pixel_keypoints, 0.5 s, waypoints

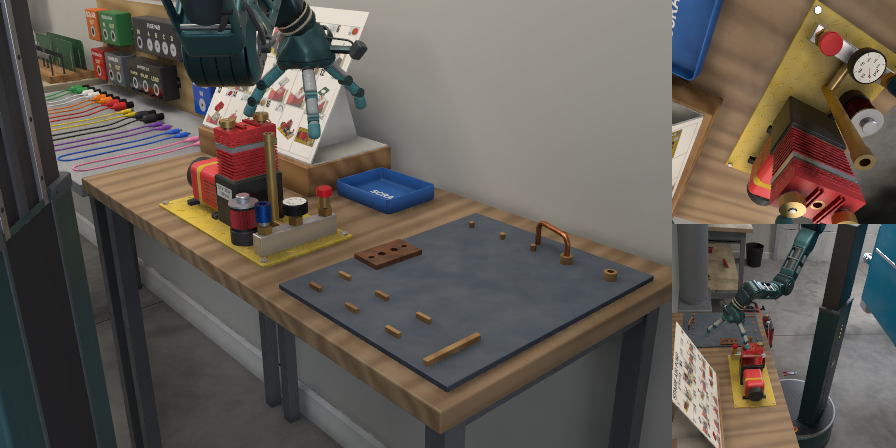R -45 -167 1206, 3 93 38, -80 25 -55, 148, tips 0 -109 135, 94 54 138, -95 55 137. Base. Camera 468, -3 -93 -38

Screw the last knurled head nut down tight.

R466201486t500500500i500500500m500499501 B500500500
